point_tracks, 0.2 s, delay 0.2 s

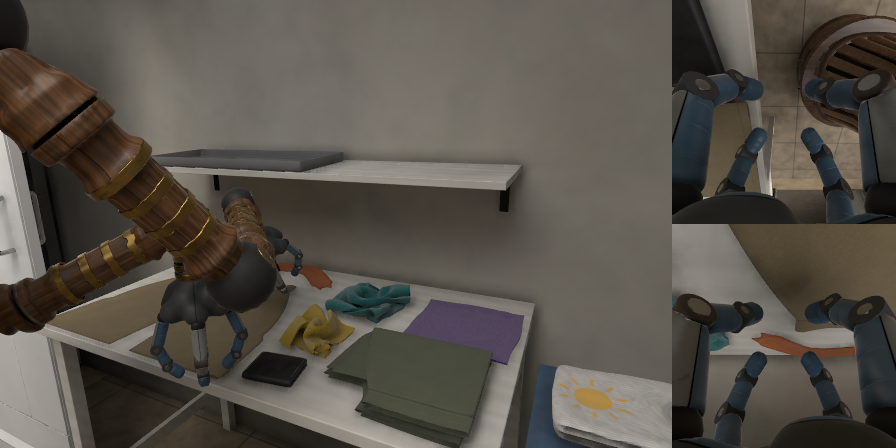R -159 152 1268, 27 71 65, -36 -56 75, 68, tips 0 -44 179, 44 0 179, 0 43 179, -44 0 179. L -253 267 858, 3 97 25, 30 23 -93, 67, tips 0 44 179, 43 0 178, 0 -43 178, -43 0 178. Base. Camera 545, -3 -97 -25
0: (262.7, 248.5, 1.190)
1: (282.7, 287.5, 1.236)
2: (274.5, 267.3, 1.301)
3: (0.000, -0.044, 0.179)
4: (0.044, 0.000, 0.179)
5: (0.000, 0.043, 0.179)
6: (-0.044, 0.000, 0.179)
10: (195.4, 305.3, 0.828)
11: (202.9, 375.8, 0.818)
12: (201.7, 351.8, 0.899)
13: (0.000, 0.044, 0.179)
14: (0.043, 0.000, 0.178)
15: (0.000, -0.043, 0.178)
16: (-0.043, 0.000, 0.178)
base: (0.000, 0.000, 0.000)

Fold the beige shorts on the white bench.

0: (262.6, 248.4, 1.188)
1: (282.6, 287.4, 1.234)
2: (274.4, 267.1, 1.300)
5: (0.000, 0.044, 0.179)
6: (-0.043, 0.000, 0.180)
10: (195.3, 305.4, 0.827)
11: (202.8, 376.0, 0.816)
12: (201.7, 352.0, 0.897)
13: (0.000, 0.043, 0.179)
14: (0.044, 0.000, 0.178)
15: (0.000, -0.044, 0.178)
16: (-0.044, 0.000, 0.178)
base: (0.027, 0.015, 0.000)
